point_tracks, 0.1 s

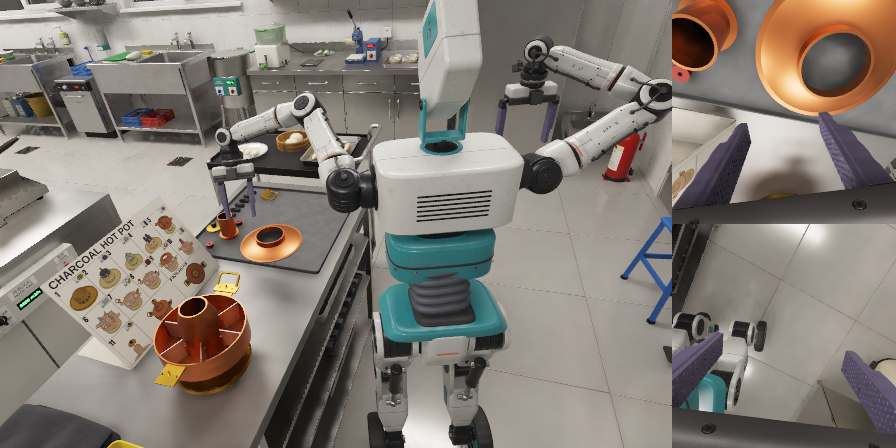R 564 -256 1221, 8 82 57, 100 -9 -2, 128. L -321 -33 1355, 12 97 22, 99 -13 4, 74. Base. Camera 859, -8 -82 -57
0: (527.9, 99.7, 1.153)
1: (495.9, 141.0, 1.222)
2: (544.8, 136.6, 1.220)
10: (233.9, 178.1, 1.328)
11: (253.9, 211.6, 1.357)
12: (226.1, 215.1, 1.353)
base: (0.000, 0.000, 0.000)

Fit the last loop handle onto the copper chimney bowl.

0: (527.9, 99.7, 1.153)
1: (495.9, 141.0, 1.222)
2: (544.7, 136.6, 1.220)
10: (239.7, 175.2, 1.367)
11: (254.2, 210.3, 1.385)
12: (229.3, 209.1, 1.405)
